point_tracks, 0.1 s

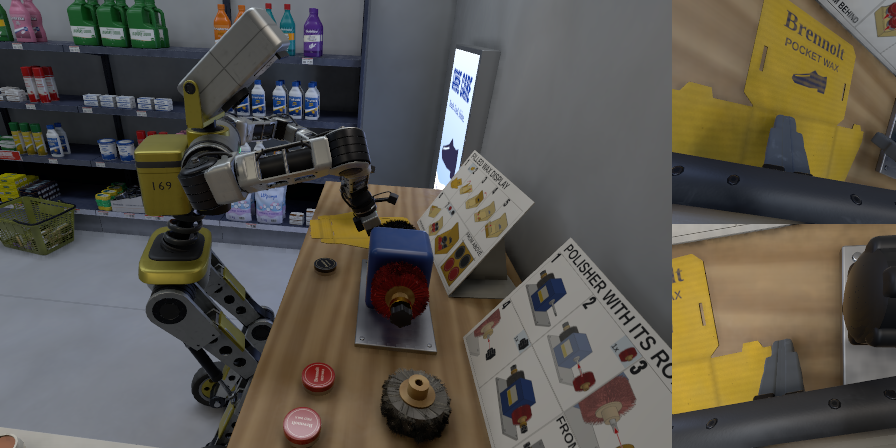R 134 62 1180, 40 81 42, 10 42 -90, 0. L 108 -34 1359, 44 89 7, 10 2 -99, 0. Base. Camera 600, 4 -90 -44
0: (365.5, 210.5, 1.129)
1: (379.9, 242.6, 1.189)
2: (381.3, 245.8, 1.171)
10: (351.2, 181.1, 1.351)
11: (367.4, 213.0, 1.350)
12: (366.3, 213.0, 1.369)
base: (0.000, 0.000, 0.000)

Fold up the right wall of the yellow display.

0: (365.5, 210.5, 1.128)
1: (379.9, 242.6, 1.188)
2: (381.3, 245.9, 1.170)
10: (351.3, 180.9, 1.351)
11: (367.3, 212.9, 1.349)
12: (366.2, 212.9, 1.369)
